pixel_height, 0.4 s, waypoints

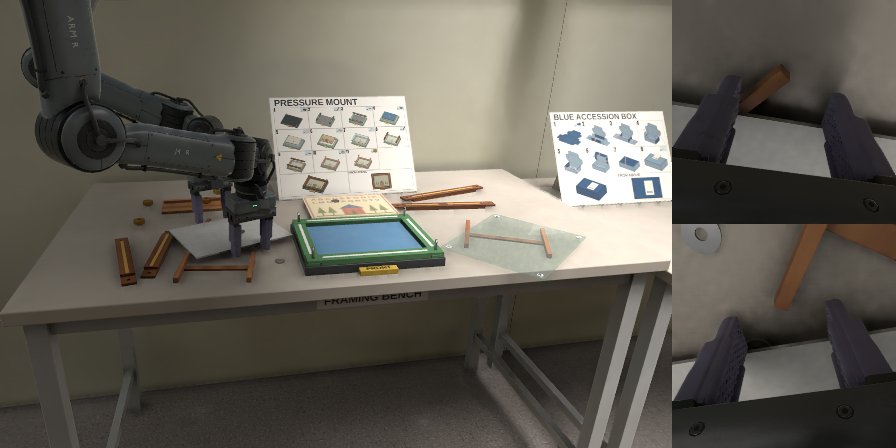R -173 466 1033, -5 100 7, -82 0 -58, 60. L -290 462 1196, 4 100 -8, 81 1 58, 61. Base. Camera 485, 1 37 93, 100 -3 0

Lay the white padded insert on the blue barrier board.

R252223070501501500500 L216198070500501498499 B500500500
